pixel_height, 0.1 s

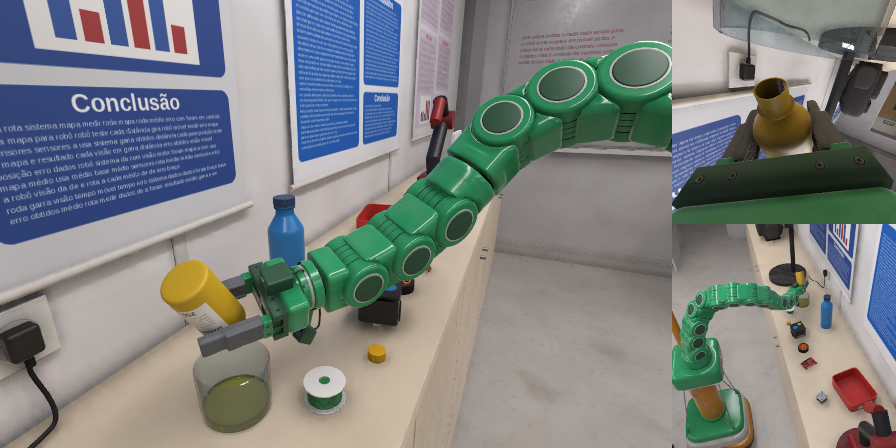R -166 255 389, -88 9 -47, 47 35 -81, 58. Camera 404, 0 32 95, 100 1 0

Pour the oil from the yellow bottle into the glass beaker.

R202321149500500500490
